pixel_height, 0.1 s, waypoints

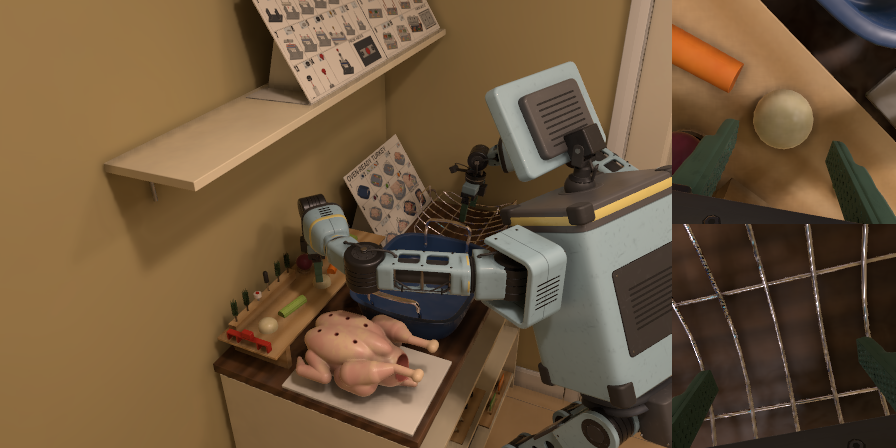R 397 1010 1828, -13 99 7, 48 0 88, 110. L -114 964 1437, 1 100 1, 2 1 -100, 70. Base. Camera 1097, -3 49 87, 100 7 0

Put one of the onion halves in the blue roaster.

R467209087500500500500 L320278102 B500500500
